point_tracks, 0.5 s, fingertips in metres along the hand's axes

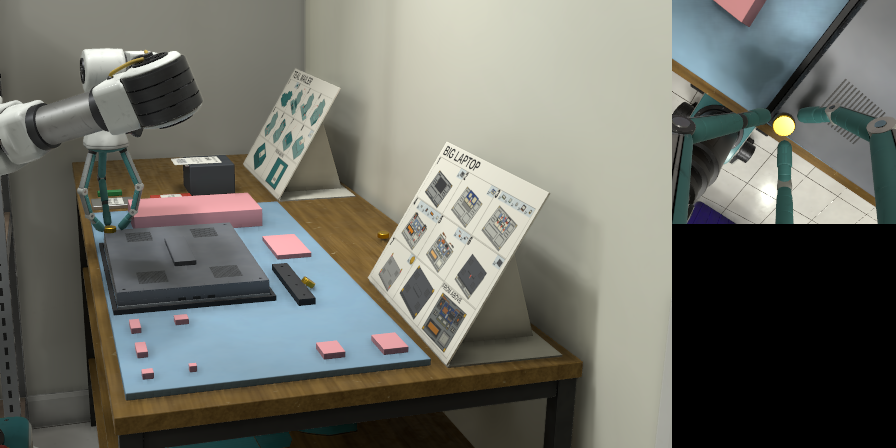R -432 -2 1831, -1 96 27, 41 25 -88, 31, tips 0 -22 200, 19 11 200, -19 12 200. Base. Camera 553, 1 -96 -27
0: (105.8, 160.4, 1.799)
1: (106.4, 218.7, 1.853)
2: (111.7, 225.3, 1.808)
3 thumb: (0.000, -0.022, 0.200)
4 index: (0.019, 0.011, 0.200)
5 middle: (-0.019, 0.012, 0.200)
base: (0.000, 0.000, 0.000)

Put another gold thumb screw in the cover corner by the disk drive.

0: (127.2, 150.6, 1.768)
1: (133.0, 210.5, 1.822)
2: (132.1, 216.7, 1.775)
3 thumb: (0.000, -0.021, 0.199)
4 index: (0.018, 0.011, 0.200)
5 middle: (-0.018, 0.011, 0.199)
